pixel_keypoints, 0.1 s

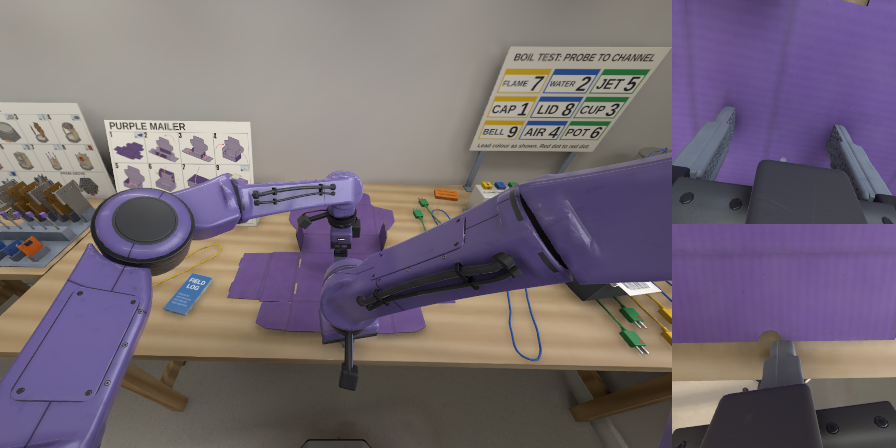R 21 231 493, 0 65 76, 99 -12 9, 0. L 12 80 659, 0 73 68, -2 68 -73, 91. Base. Head 0 43. Camera 521, 0 -73 -68

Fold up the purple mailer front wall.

R511644471504662500514660498 L504499509503574504504523512 B500500500
